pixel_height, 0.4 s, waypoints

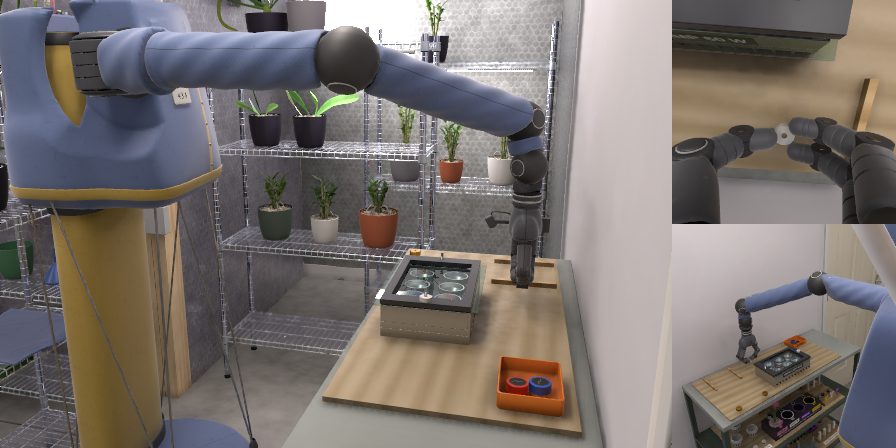R 406 496 1327, 0 100 0, 27 0 96, 11, tips 0 -19 158, 15 14 160, -15 14 160. Base. Camera 551, 0 26 97, 100 1 0

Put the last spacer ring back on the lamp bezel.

R504253120500500500489t500504498i500496498m500496498
